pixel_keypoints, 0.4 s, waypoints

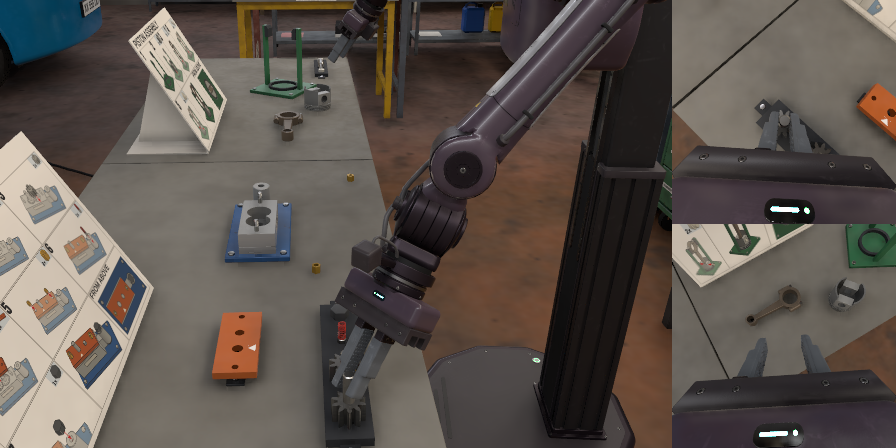R 6 -411 1610, -50 64 58, 40 -42 81, 45. L 16 182 764, -44 90 4, -66 -35 67, 14. Base. Camera 576, 0 -89 -46

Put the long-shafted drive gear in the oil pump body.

R527185500 L559572491506706485518719496 B500500500
